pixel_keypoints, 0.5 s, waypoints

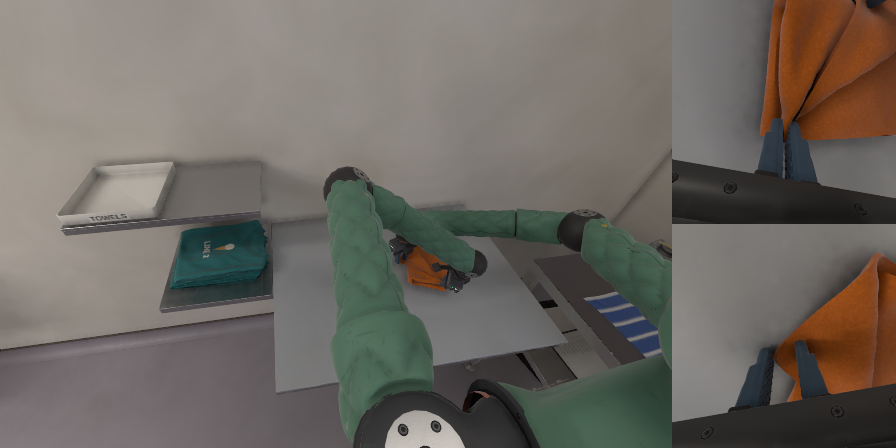R 265 144 1262, 4 72 69, 90 -32 29, 24. L 403 217 1152, -11 45 88, 35 -82 46, 5. Base. Camera 966, 2 -74 -67

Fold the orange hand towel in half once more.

R572518506562552502568548501 L621570500607583498606588502 B500500500
